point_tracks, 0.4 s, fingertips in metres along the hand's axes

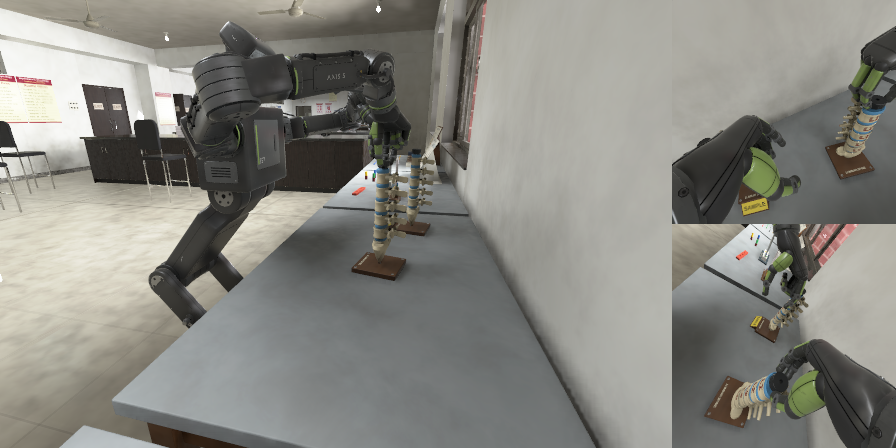R 121 -158 786, 1 95 32, 53 -27 80, 26, tips 16 26 124, 24 68 125, 6 65 124, -10 43 56, -22 42 51. L 148 -221 989, -13 99 -9, -95 -9 31, 32, tips 15 -14 124, 15 -79 125, 7 -44 74, -10 -40 66, -22 -40 59. Base. Camera 391, -1 -95 -31
0: (385.7, 108.3, 0.748)
1: (379.6, 160.7, 0.768)
2: (387.2, 158.6, 0.805)
3 thumb: (0.016, 0.026, 0.124)
4 index: (0.024, 0.068, 0.125)
5 middle: (0.006, 0.065, 0.124)
6 ring: (-0.010, 0.043, 0.056)
7 little: (-0.022, 0.042, 0.051)
10: (386.5, 115.6, 0.999)
11: (374.0, 152.3, 0.997)
12: (390.6, 152.7, 0.981)
13 thumb: (0.015, -0.014, 0.124)
14 index: (0.015, -0.079, 0.125)
15 middle: (0.007, -0.044, 0.074)
16 ring: (-0.010, -0.040, 0.066)
17 little: (-0.022, -0.040, 0.059)
base: (0.000, 0.000, 0.000)

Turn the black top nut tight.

0: (385.5, 109.0, 0.750)
1: (387.8, 161.3, 0.767)
2: (379.5, 159.2, 0.809)
3 thumb: (0.016, 0.027, 0.124)
5 middle: (0.007, 0.065, 0.124)
7 little: (-0.021, 0.042, 0.051)
10: (386.6, 115.7, 1.000)
11: (374.0, 152.3, 0.997)
12: (390.7, 152.7, 0.981)
13 thumb: (0.015, -0.014, 0.125)
